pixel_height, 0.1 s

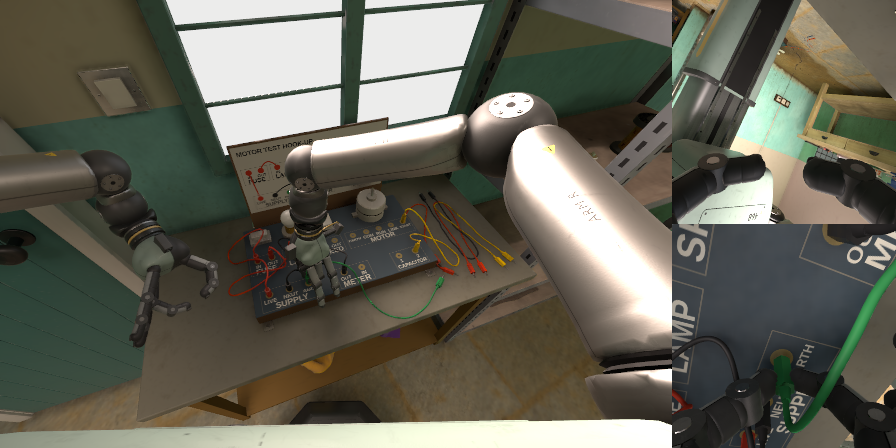R -68 585 321, -7 98 -18, 68 -8 -72, 5, tips 0 -12 143, 23 79 145, 0 10 145, -23 78 145. L -253 468 200, 64 45 -62, 53 33 78, 22, tips 0 21 129, 23 -96 135, 0 -19 131, -23 -101 131. Base. Head -1 50. Camera 658, 0 77 64, 100 0 0

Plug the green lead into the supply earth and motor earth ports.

R308278060500500500495t500526486i500500500m500462475r500500500 L197302190500500500501t500500500i500496496m500500500r500498498 B500500500
